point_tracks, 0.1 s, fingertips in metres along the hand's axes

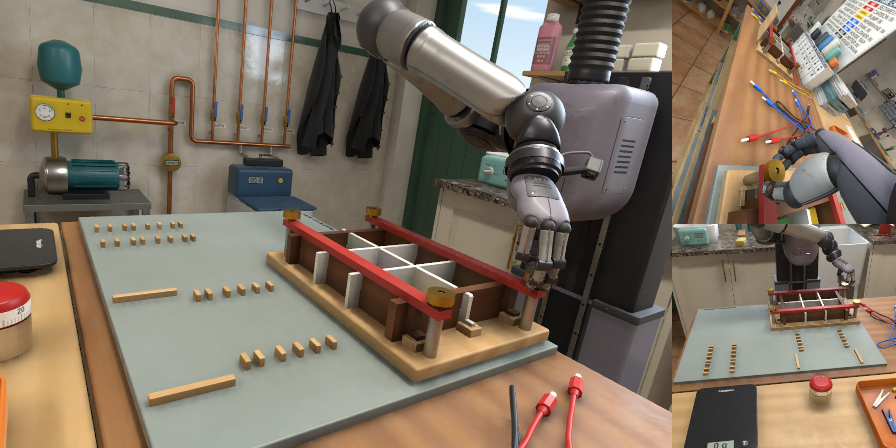R 231 60 524, -11 96 26, -14 24 -96, 23, tips 12 21 105, 20 56 106, 5 56 105, -8 34 55. Base. Camera 261, 12 -96 -25
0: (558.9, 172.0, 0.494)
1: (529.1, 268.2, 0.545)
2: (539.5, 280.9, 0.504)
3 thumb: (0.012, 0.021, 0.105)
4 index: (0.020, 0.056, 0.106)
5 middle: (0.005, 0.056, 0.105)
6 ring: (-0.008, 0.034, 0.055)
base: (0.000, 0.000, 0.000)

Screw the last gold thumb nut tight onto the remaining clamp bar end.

0: (558.7, 172.4, 0.493)
1: (533.1, 271.2, 0.536)
2: (535.2, 278.5, 0.511)
3 thumb: (0.013, 0.020, 0.104)
4 index: (0.020, 0.055, 0.106)
5 middle: (0.005, 0.051, 0.105)
